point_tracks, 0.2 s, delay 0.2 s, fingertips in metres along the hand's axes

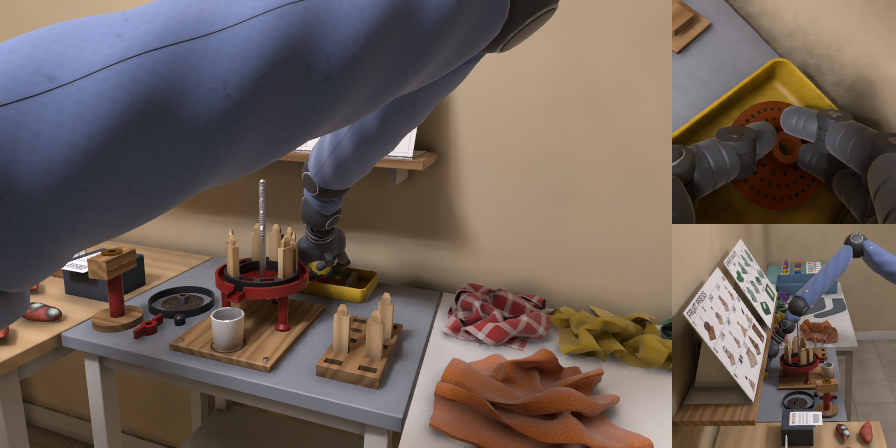R -38 114 1050, -4 53 85, 91 -34 25, 8, tips 0 -17 176, 15 7 174, -15 20 179. Base. Camera 395, 3 -97 -24
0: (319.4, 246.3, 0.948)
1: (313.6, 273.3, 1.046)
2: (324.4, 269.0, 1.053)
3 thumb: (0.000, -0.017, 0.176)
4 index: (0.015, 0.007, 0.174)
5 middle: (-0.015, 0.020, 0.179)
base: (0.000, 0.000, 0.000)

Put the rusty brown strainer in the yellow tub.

0: (319.4, 246.7, 0.948)
1: (311.5, 274.4, 1.044)
2: (326.4, 268.5, 1.054)
3 thumb: (0.000, -0.023, 0.176)
4 index: (0.015, 0.013, 0.175)
5 middle: (-0.015, 0.026, 0.179)
